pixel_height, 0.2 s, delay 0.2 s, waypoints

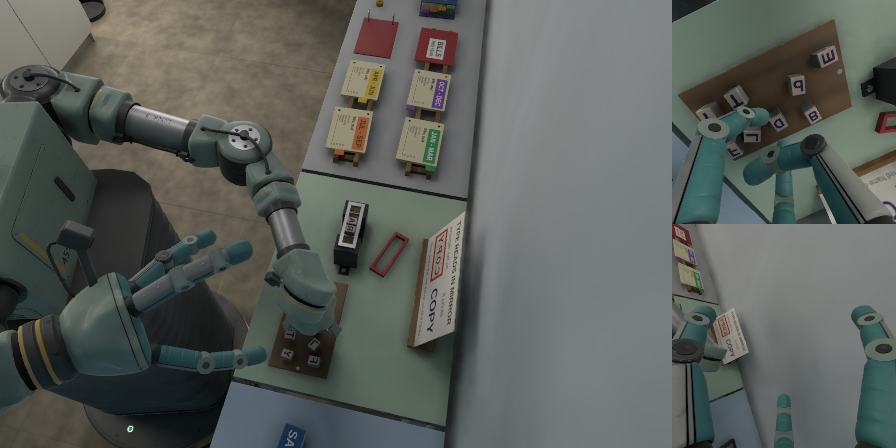R -107 431 187, 86 20 48, 52 -32 -79, 142, tips 0 -82 147, 71 41 147, -71 41 147. L -43 897 314, 2 98 18, 10 -18 98, 38, tips 0 -28 102, 23 -13 147, -23 -13 147. Camera 959, 0 86 51, 100 0 0

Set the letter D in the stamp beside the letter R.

R230282528500500500500 L316316054500500500501t500500500i500500500m499500500
